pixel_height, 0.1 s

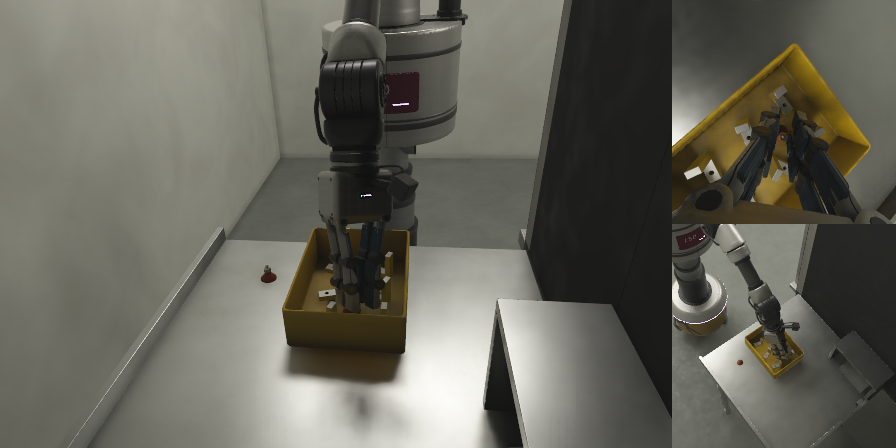R 5 391 499, -3 93 -36, -88 -20 -43, 16. Camera 433, -3 50 87, 100 6 0

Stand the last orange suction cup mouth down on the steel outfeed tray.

R356291041500500500491
